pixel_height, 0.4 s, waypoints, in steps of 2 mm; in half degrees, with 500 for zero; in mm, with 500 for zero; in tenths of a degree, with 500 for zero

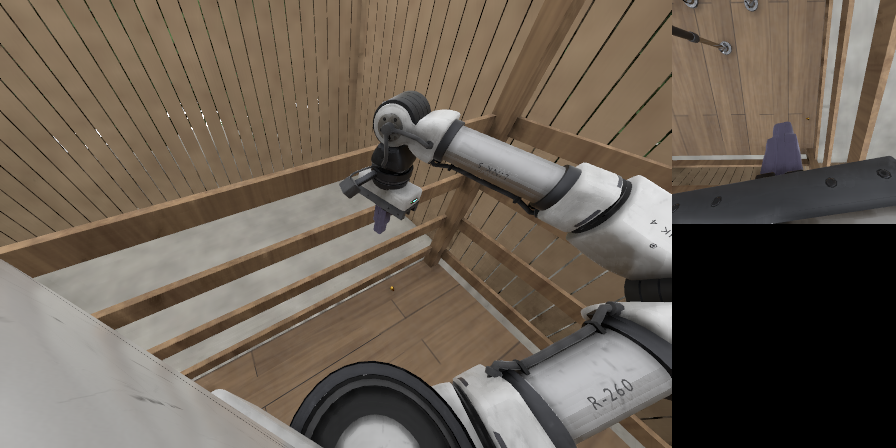R 96 349 337, 0 100 0, -66 0 75, 0. Base. Camera 1406, 0 71 70, 100 0 0

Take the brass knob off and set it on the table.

R379226528 B616455500
